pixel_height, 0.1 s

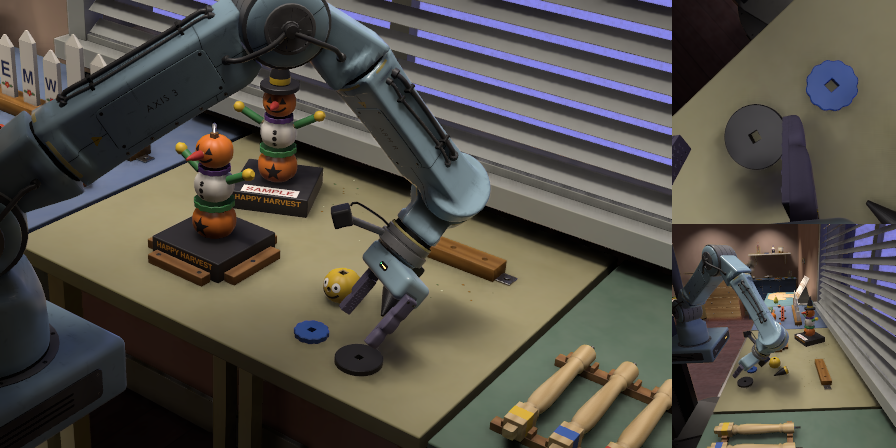R 58 753 1218, -60 76 -24, -37 0 93, 72. Camera 817, 2 46 89, 100 -5 0

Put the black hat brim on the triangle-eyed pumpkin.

R351308060500500500500
